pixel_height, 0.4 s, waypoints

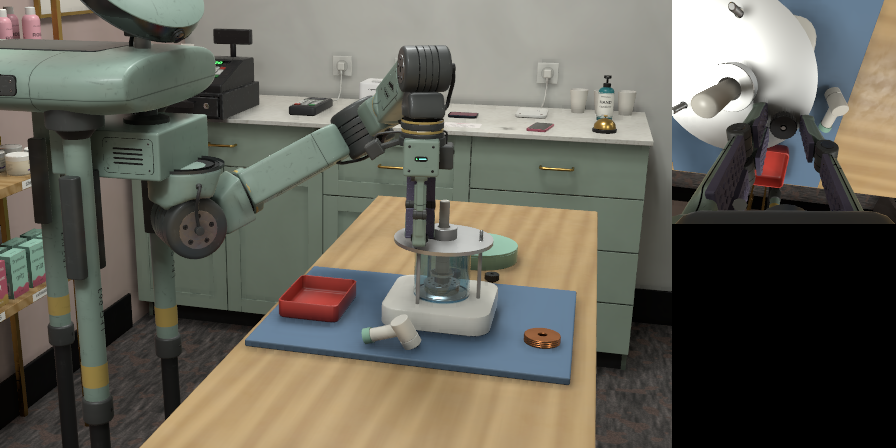R 130 396 1328, 0 100 0, -11 0 -99, 31. Base. Camera 564, 0 28 96, 100 0 0

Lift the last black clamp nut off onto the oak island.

R418230167500582500500
